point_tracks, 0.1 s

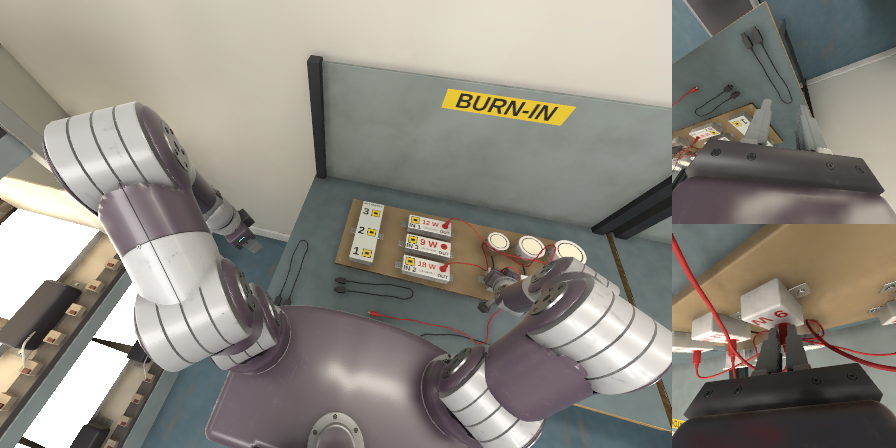R 542 168 873, 41 -12 90, -82 -48 31, 12. L -229 48 716, 16 42 90, -65 -64 41, 36. Base. Camera 892, 0 -54 -84
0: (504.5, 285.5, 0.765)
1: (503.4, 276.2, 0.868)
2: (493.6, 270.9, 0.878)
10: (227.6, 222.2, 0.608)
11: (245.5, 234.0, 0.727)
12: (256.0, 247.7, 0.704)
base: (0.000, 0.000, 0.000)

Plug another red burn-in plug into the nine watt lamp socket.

0: (505.0, 284.6, 0.765)
1: (501.3, 275.1, 0.871)
2: (495.2, 271.9, 0.878)
10: (228.3, 221.7, 0.609)
11: (246.1, 233.6, 0.728)
12: (256.6, 247.3, 0.705)
